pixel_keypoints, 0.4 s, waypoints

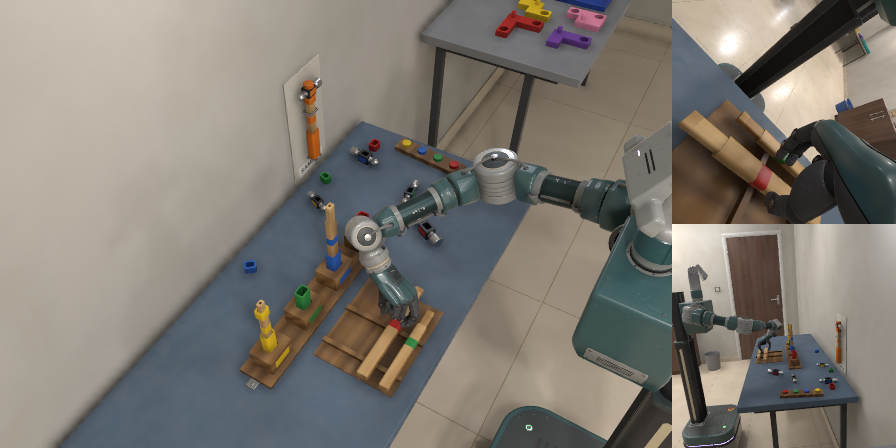R 136 209 1460, -9 80 59, 84 38 -38, 40, tips 15 19 124, 23 74 125, 6 74 126, -10 40 66, -21 39 59. Base. Camera 1304, -4 -67 -74

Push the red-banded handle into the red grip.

R567590519548640517567654519t501509498i500496499m501495498r500500499l499500499 B500500500
